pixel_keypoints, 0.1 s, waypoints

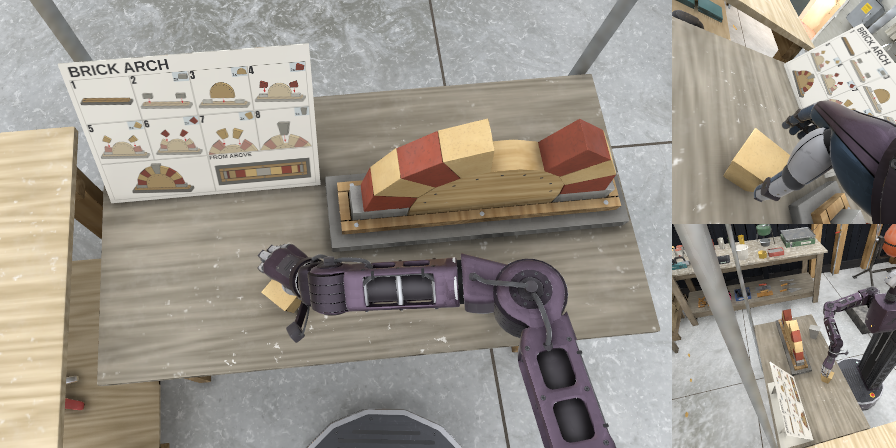R -89 100 1013, 0 33 95, -78 -59 21, 76, tips 13 -5 104, 18 83 105, 4 83 106, -10 84 103, -23 84 88. Base. Camera 1873, 0 -32 -95

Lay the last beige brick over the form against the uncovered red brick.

R441565526470617523426564524t500500501m500500500r500500500l500500500 B500500500
